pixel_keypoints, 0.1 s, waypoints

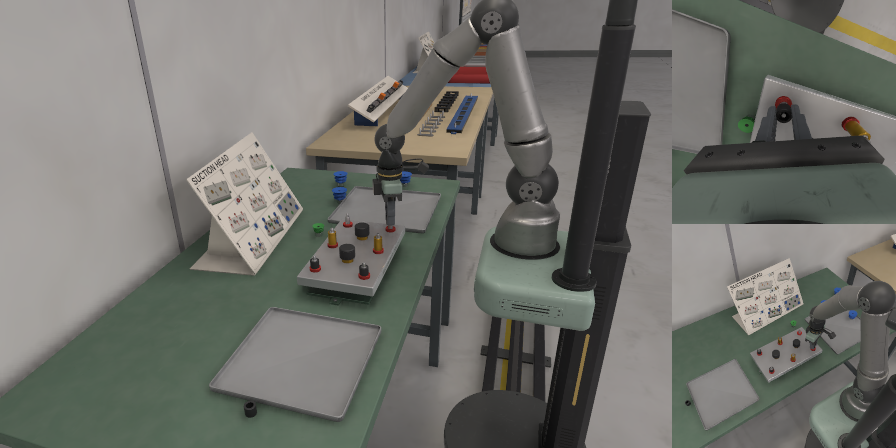R 148 -15 1398, 5 90 43, 5 43 -90, 20. Base. Camera 700, -5 -90 -44

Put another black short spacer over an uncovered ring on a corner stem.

R552435503553494497554498510 B500500500
